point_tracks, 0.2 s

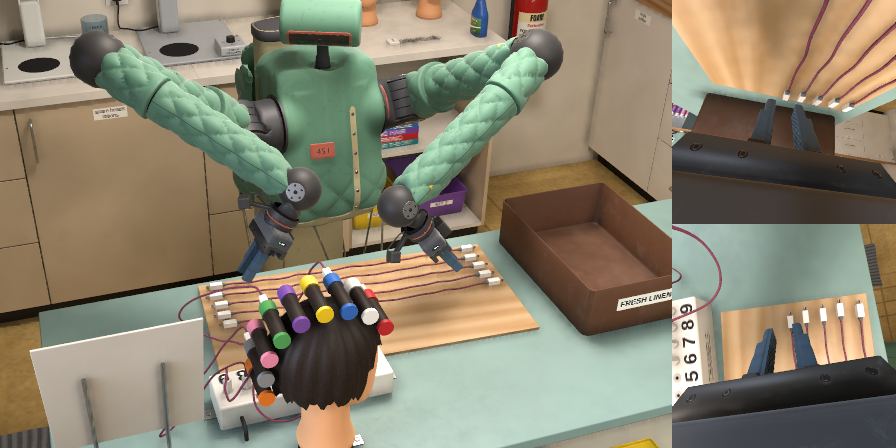R -184 98 1895, -54 81 25, -36 -48 80, 23. L 257 82 2013, 62 57 54, -26 -50 82, 23. Base. Camera 1210, 0 -85 -52
0: (275.9, 223.7, 1.865)
1: (248.4, 276.4, 1.878)
2: (242.6, 265.4, 1.912)
10: (421.6, 229.5, 1.948)
11: (449.1, 255.5, 2.031)
12: (456.3, 266.0, 1.995)
base: (0.000, 0.000, 0.000)

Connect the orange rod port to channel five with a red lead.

0: (274.4, 240.9, 1.881)
1: (245.6, 291.6, 1.899)
2: (241.6, 280.1, 1.934)
10: (437.3, 229.6, 1.972)
11: (463.9, 255.1, 2.055)
12: (471.3, 265.5, 2.020)
